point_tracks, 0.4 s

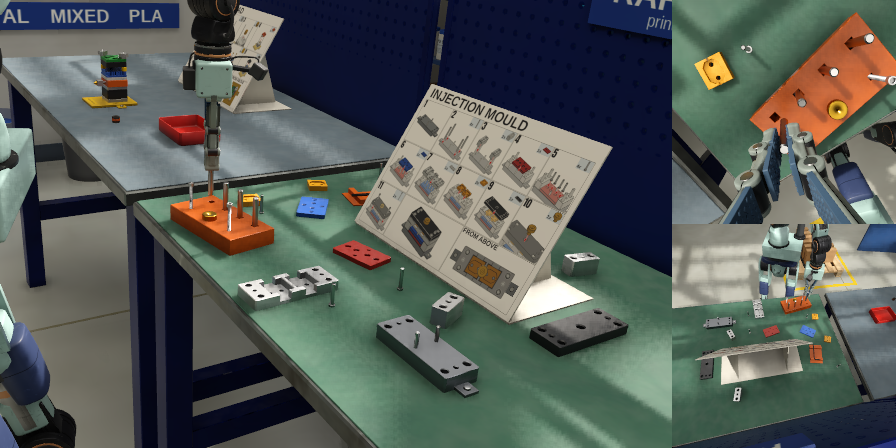R -227 -120 1348, -8 92 39, 22 40 -89, 9. Base. Camera 548, 8 -92 -39
0: (211.4, 92.3, 1.301)
1: (210.2, 154.6, 1.361)
2: (211.3, 159.6, 1.335)
base: (0.000, 0.000, 0.000)

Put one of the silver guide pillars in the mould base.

0: (200.5, 95.7, 1.196)
1: (199.6, 163.9, 1.252)
2: (200.2, 167.8, 1.234)
